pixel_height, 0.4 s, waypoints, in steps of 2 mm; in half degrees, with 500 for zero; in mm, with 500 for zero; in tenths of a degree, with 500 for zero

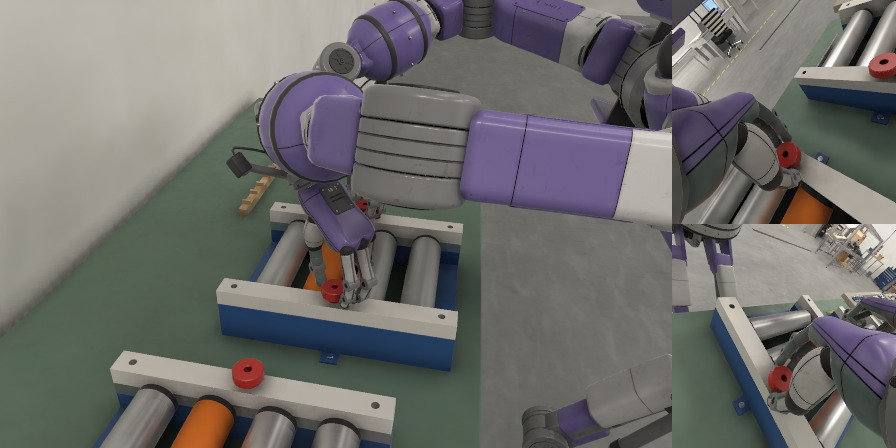R 52 445 813, 0 100 1, 36 1 -93, 37, tips 15 21 124, 24 73 125, 6 72 125, -10 40 65. L 3 444 589, 0 100 0, -69 0 73, 37, tips 15 -20 125, 23 -73 125, 7 -73 125, -10 -41 63. Base. Camera 1345, 0 51 86, 100 -1 0

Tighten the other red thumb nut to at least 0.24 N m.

R364204450500408500501t500500500i500500500m500501500r500500501 L334287450501407500501t499501500i500500500m500500500r500501502 B500500500
